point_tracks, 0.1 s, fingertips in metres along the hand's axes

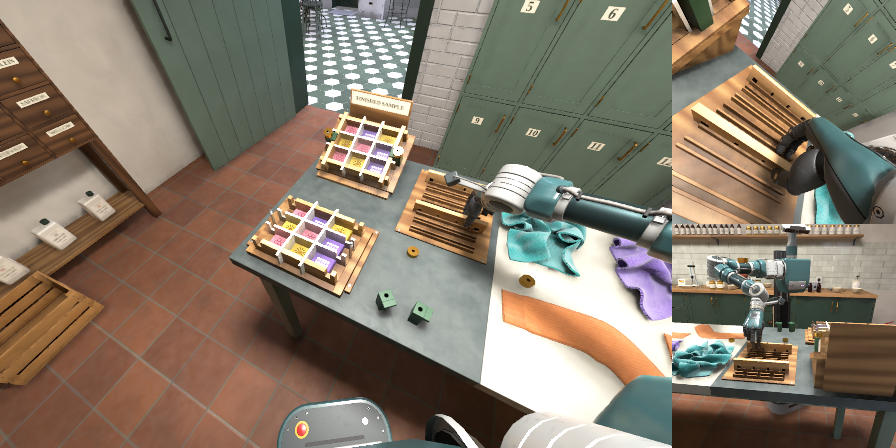R 356 -16 665, 1 64 77, 45 -69 57, 21, tips 16 29 125, 24 65 125, 6 65 125, -10 40 66, -21 39 59. Base. Camera 555, 0 -63 -78
0: (488.4, 183.2, 0.573)
1: (466.3, 222.5, 0.654)
2: (468.5, 212.2, 0.677)
3 thumb: (0.016, 0.029, 0.125)
4 index: (0.024, 0.065, 0.125)
5 middle: (0.006, 0.065, 0.125)
6 ring: (-0.010, 0.040, 0.066)
7 little: (-0.021, 0.039, 0.059)
base: (0.000, 0.000, 0.000)

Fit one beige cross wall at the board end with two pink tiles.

0: (488.3, 183.5, 0.573)
1: (466.2, 222.6, 0.654)
2: (468.4, 212.5, 0.677)
3 thumb: (0.015, 0.031, 0.125)
4 index: (0.024, 0.064, 0.125)
5 middle: (0.006, 0.064, 0.125)
